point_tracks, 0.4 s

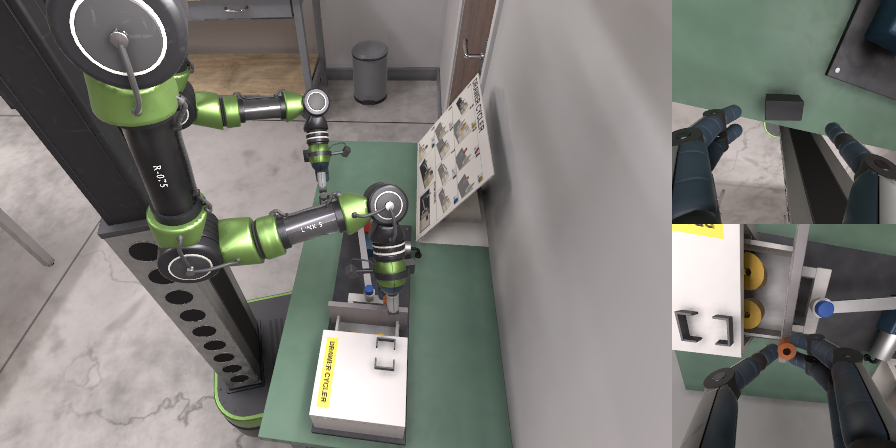R 110 159 853, 8 64 76, -9 -76 65, 9, tips 0 -13 145, 12 14 147, -12 11 146. L -36 -101 1165, 7 72 69, 7 69 -72, 92, tips 0 55 145, 12 -54 147, -12 -54 147. Base. Camera 901, -8 -64 -76
0: (389.0, 267.0, 0.761)
1: (388.8, 305.0, 0.844)
2: (386.4, 292.9, 0.862)
3: (0.000, -0.013, 0.145)
4: (0.012, 0.014, 0.147)
5: (-0.012, 0.011, 0.146)
10: (318.2, 152.6, 1.082)
11: (323.4, 200.4, 1.124)
12: (321.5, 175.9, 1.205)
13: (0.000, 0.055, 0.145)
14: (0.012, -0.054, 0.147)
15: (-0.012, -0.054, 0.147)
base: (0.000, 0.000, 0.000)

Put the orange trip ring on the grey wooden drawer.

0: (390.0, 269.5, 0.763)
1: (388.8, 304.3, 0.850)
2: (387.2, 295.8, 0.862)
3: (0.000, -0.001, 0.140)
4: (0.012, 0.002, 0.143)
5: (-0.012, 0.003, 0.143)
10: (318.2, 152.6, 1.082)
11: (323.4, 200.4, 1.124)
12: (321.4, 175.9, 1.205)
14: (0.012, -0.055, 0.147)
15: (-0.012, -0.055, 0.147)
